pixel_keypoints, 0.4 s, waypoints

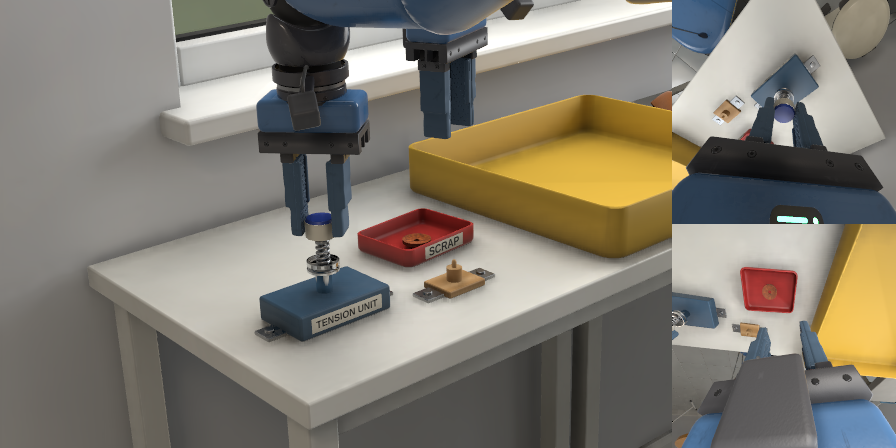R 122 -112 1207, 6 93 35, 54 -33 77, 44. L -15 -4 1067, 6 93 35, -97 -3 24, 28. Base. Camera 472, -5 -93 -35

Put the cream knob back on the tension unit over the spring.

R609178500597355500625333500 L475311500479489503488498498 B500500500
